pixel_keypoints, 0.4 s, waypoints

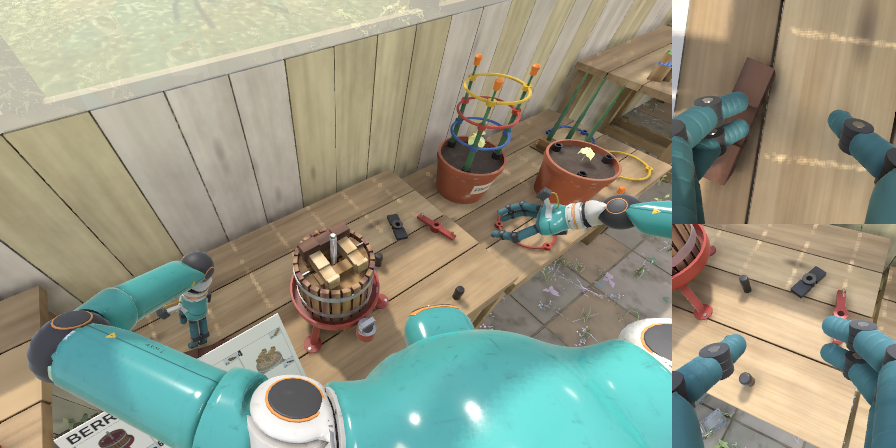R 432 0 828, -64 11 76, 54 -65 54, 57, tips 0 -38 145, 12 37 147, -12 36 146. L -388 285 844, -31 80 52, -64 -58 51, 61, tips 0 43 146, 12 -35 147, -12 -35 147. Base. Camera 905, -1 -66 -75

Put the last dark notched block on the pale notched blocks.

R717491500660515497667484502t500500500i500500500m500500500 L353625474352641498350675498t500491499i500506499m500506499 B500500500
